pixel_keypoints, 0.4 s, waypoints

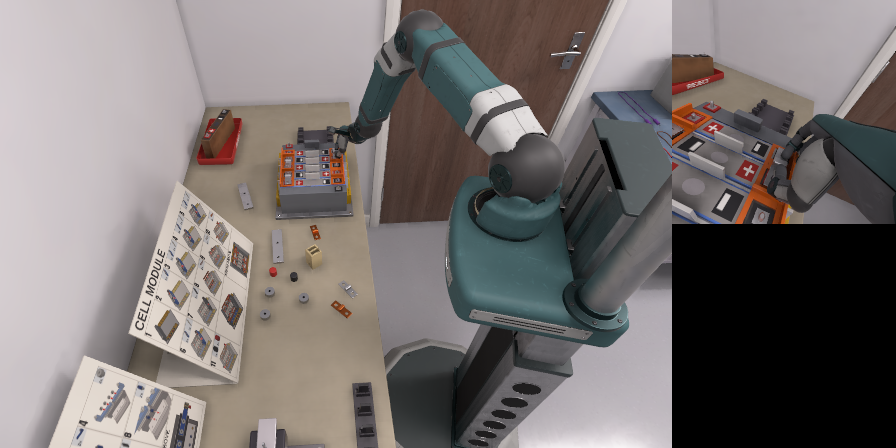R 1 -237 1359, -38 63 68, 2 -73 68, 5, tips 18 32 107, 18 60 108, 7 45 63. Base. Camera 936, -1 -67 -74

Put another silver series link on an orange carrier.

R517344492502390495502385490t500500500i500502500m500498506 B500500500
